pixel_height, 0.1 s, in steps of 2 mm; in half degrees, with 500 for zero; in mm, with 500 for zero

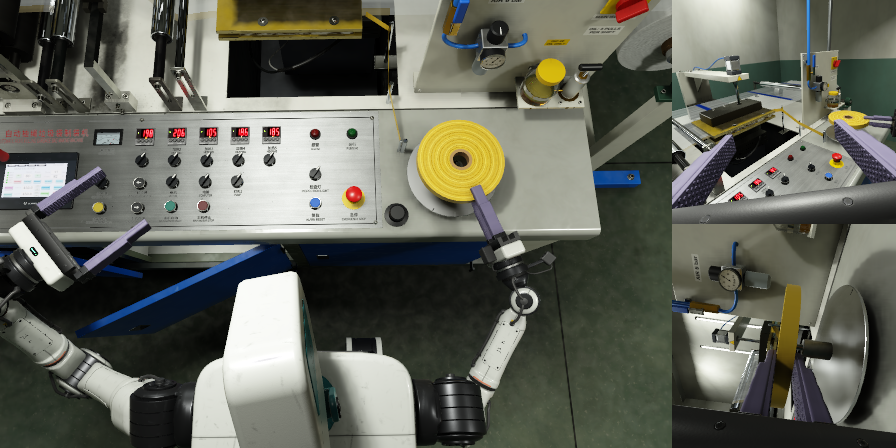R 311 1081 343, -35 0 94, 0 100 0, 20. L -385 829 251, 73 13 68, 69 -9 -72, 128. Camera 1984, -1 97 24, 100 1 0

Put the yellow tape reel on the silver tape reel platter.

R473194445502500501480 L118200578
